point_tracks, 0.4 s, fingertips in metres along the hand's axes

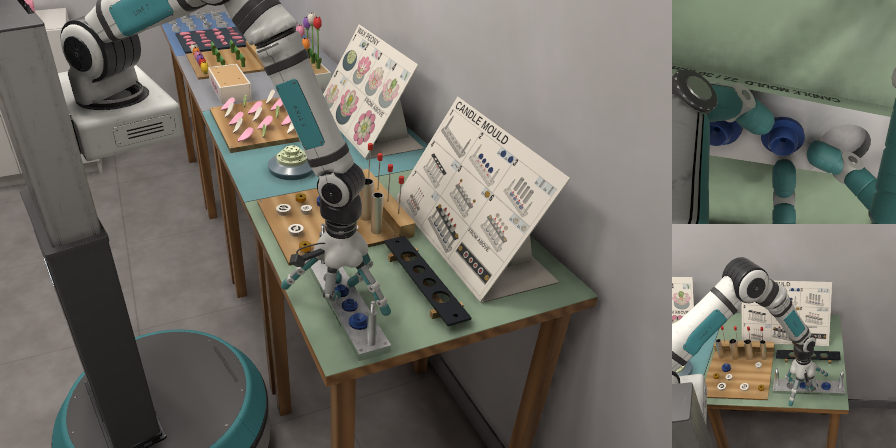R 10 135 1199, 0 83 56, 36 -53 77, 34, tips 0 -25 132, 107 -35 134, 15 20 133, -15 21 132, -106 -35 135. Camera 799, 0 -83 -56
0: (340.0, 241.7, 1.131)
1: (335.0, 297.5, 1.178)
2: (344.4, 281.1, 1.220)
3 thumb: (0.000, -0.025, 0.132)
4 index: (0.107, -0.035, 0.134)
5 middle: (0.015, 0.020, 0.133)
6 ring: (-0.015, 0.021, 0.132)
7 little: (-0.106, -0.035, 0.135)

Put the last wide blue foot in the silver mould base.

0: (339.8, 229.0, 1.120)
1: (334.5, 285.8, 1.167)
2: (344.3, 269.7, 1.209)
3 thumb: (0.000, -0.026, 0.132)
4 index: (0.114, -0.037, 0.128)
5 middle: (0.015, 0.021, 0.132)
7 little: (-0.112, -0.037, 0.130)
